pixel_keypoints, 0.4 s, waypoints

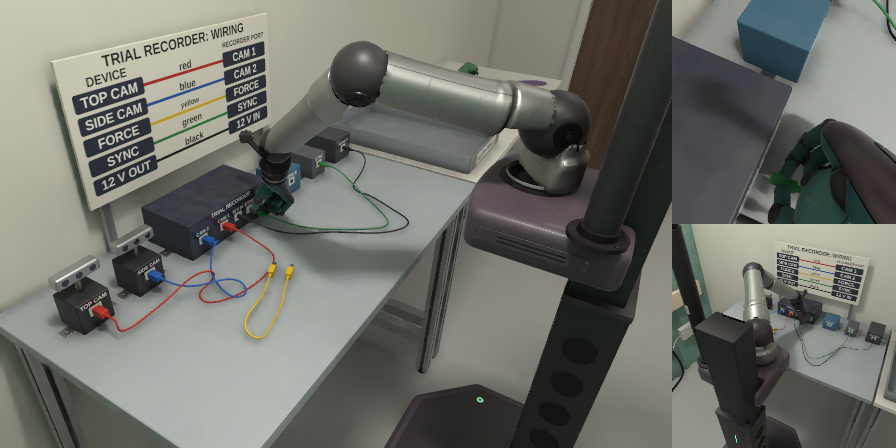R -195 -21 1277, -52 80 31, 46 -4 88, 0, tips 18 35 106, 19 56 109, 7 45 63, -10 43 55, -22 42 51. Base. Camera 1502, 3 -84 -54

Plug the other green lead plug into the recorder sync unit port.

R447428498423488500425487495t502508497i502491494m500499499r500500500l500500500 B500500500
